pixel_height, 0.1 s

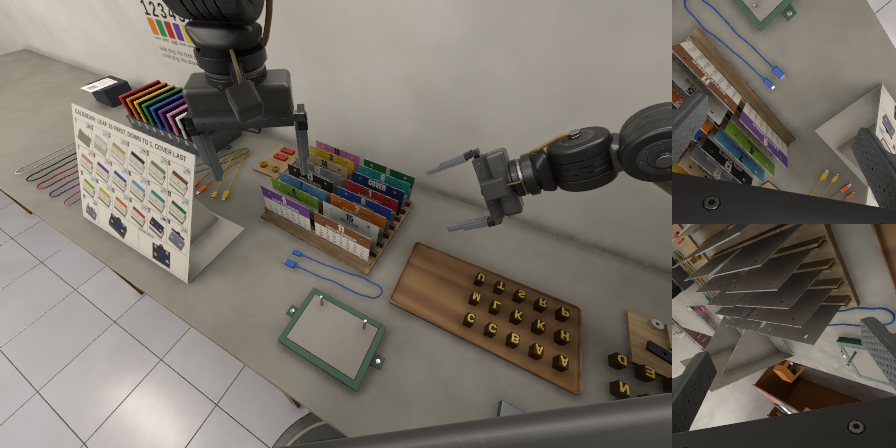R 214 387 394, -73 64 26, 39 69 -61, 110. L -107 248 315, 0 100 0, -99 0 -11, 110. Base. Head -6 50. Camera 584, 0 76 65, 100 0 0

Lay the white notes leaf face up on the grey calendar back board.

R419195202523475494500 L259167336 B500500500 E500500
